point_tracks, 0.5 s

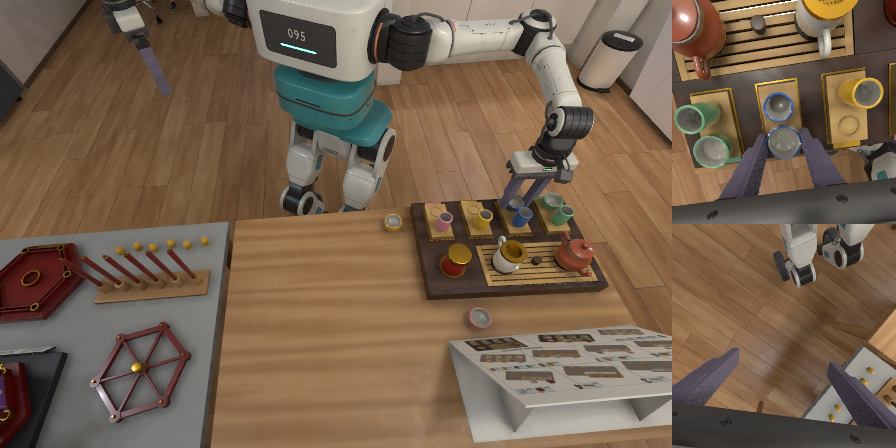R -459 -383 852, 4 55 83, 52 70 -49, 128. L 470 -57 865, 3 55 83, -100 5 0, 46. Base. Camera 783, -3 -55 -83
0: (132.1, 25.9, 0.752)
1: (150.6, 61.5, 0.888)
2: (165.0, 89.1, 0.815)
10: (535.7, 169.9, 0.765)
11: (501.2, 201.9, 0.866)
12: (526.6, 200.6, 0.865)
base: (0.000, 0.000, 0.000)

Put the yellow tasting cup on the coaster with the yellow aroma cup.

10: (535.4, 170.0, 0.766)
11: (498.6, 202.1, 0.866)
12: (528.8, 200.6, 0.866)
